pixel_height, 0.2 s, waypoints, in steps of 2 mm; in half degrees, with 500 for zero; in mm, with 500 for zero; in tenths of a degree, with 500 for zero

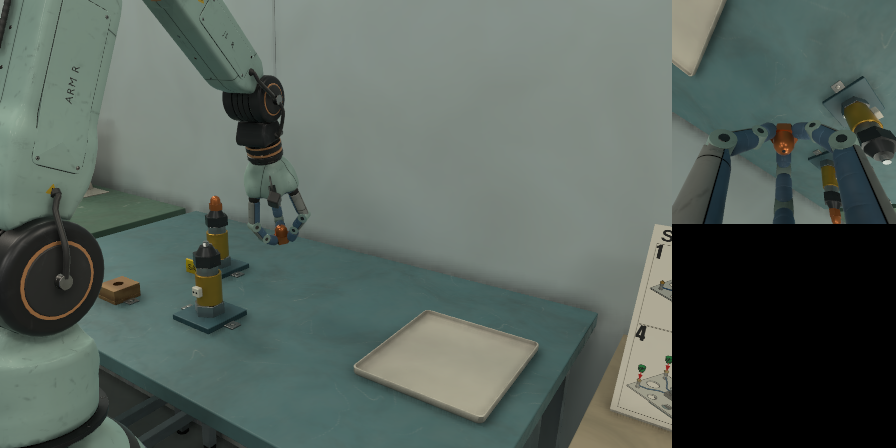R -94 318 955, 13 96 23, -94 4 35, 21, tips 0 -18 146, 16 9 145, -16 9 146. Base. Camera 1349, 0 30 95, 100 -1 0

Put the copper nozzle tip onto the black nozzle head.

R248227518490463500485t500519490i477487486m523485485 B500500500
